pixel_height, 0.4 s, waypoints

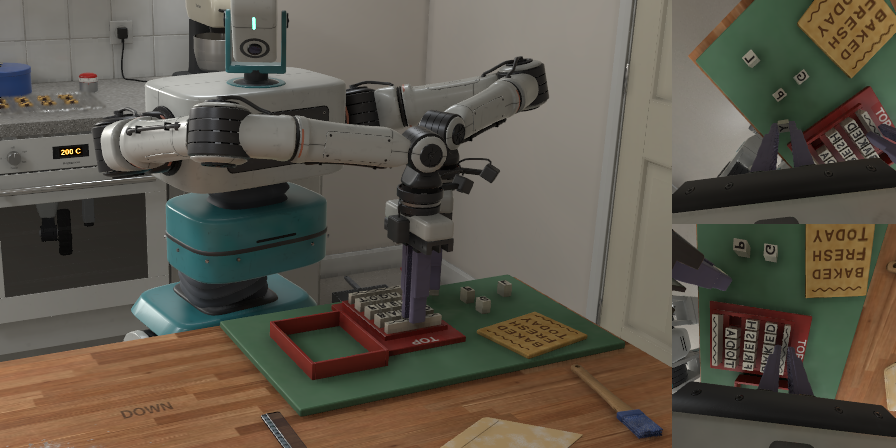R 136 621 1456, 0 100 0, 44 0 -90, 12. L 180 628 1617, 0 100 0, -8 0 -100, 20. Base. Camera 677, 1 31 95, 100 -2 0

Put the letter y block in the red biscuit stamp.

R399301076500529500540 L431257090500469500499 B500500500
